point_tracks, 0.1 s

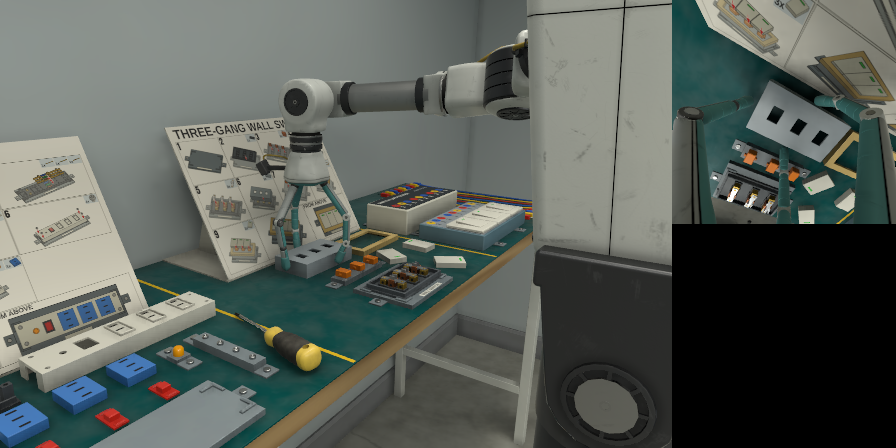R -55 62 1019, 0 96 27, 61 -21 76, 104, tips 0 -58 199, 50 29 199, -51 29 200. Base. Camera 359, 1 -96 -27
0: (305.7, 194.0, 0.987)
1: (284.4, 263.7, 0.972)
2: (326.5, 247.2, 1.067)
3: (0.000, -0.058, 0.199)
4: (0.050, 0.029, 0.199)
5: (-0.051, 0.029, 0.200)
base: (0.000, 0.000, 0.000)

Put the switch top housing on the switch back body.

0: (305.6, 194.0, 0.987)
1: (285.4, 263.3, 0.974)
2: (325.5, 247.5, 1.064)
3: (0.000, -0.052, 0.199)
4: (0.046, 0.026, 0.199)
5: (-0.047, 0.026, 0.200)
